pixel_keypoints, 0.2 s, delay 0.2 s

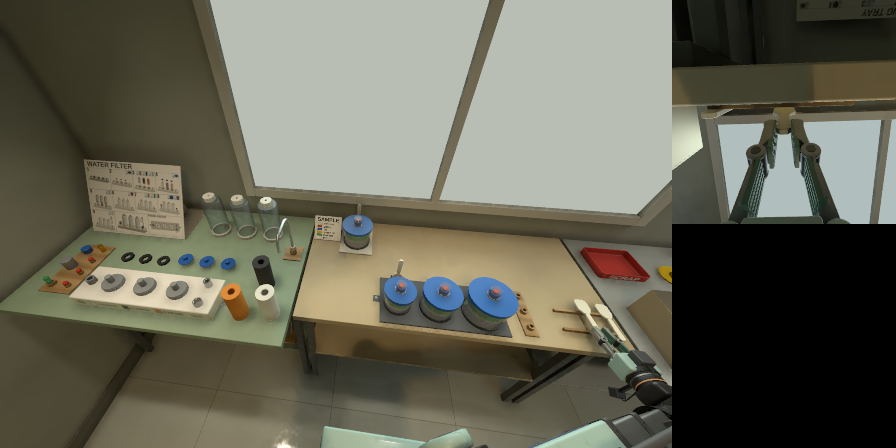R 778 321 778, 12 -46 88, -99 -8 9, 15. Base. Camera 801, 0 -74 -67

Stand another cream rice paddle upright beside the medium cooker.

R779662478746627497736625496 B500500500
